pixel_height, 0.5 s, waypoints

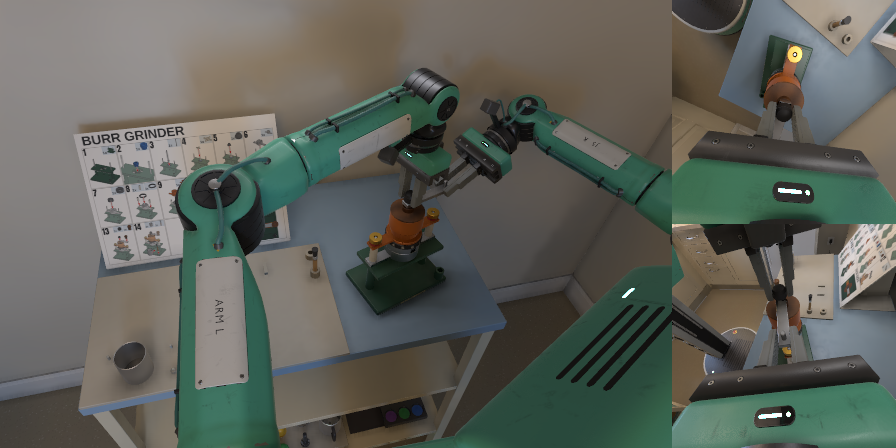R 231 598 701, -76 48 -45, -51 -1 86, 17. L 156 586 656, 0 100 1, -59 -1 81, 24. Base. Camera 841, 2 71 70, 100 -3 0

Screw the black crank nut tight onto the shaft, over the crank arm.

R444185243500500500483 L409194255500626502476 B500500500
